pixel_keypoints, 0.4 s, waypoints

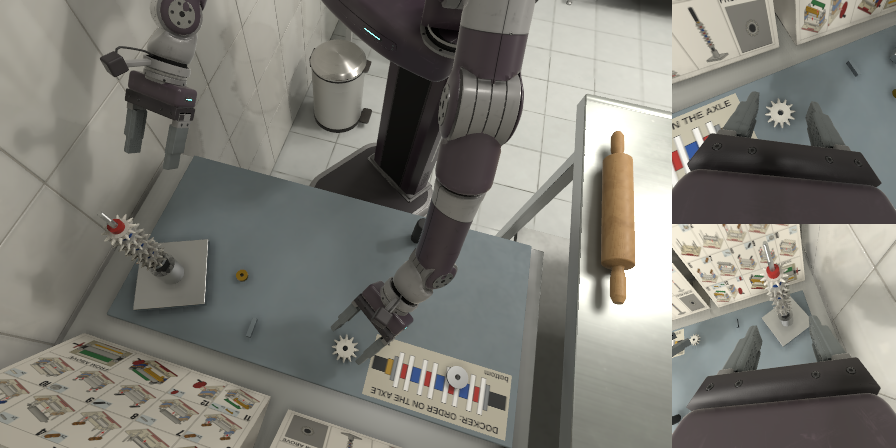R -311 -119 658, -32 89 32, -91 -38 17, 67. L 29 224 747, -60 69 40, -60 -72 34, 67. Base. Camera 849, 1 -42 -91

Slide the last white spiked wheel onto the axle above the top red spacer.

R329287500 L546626549495655545522707546 B500500500
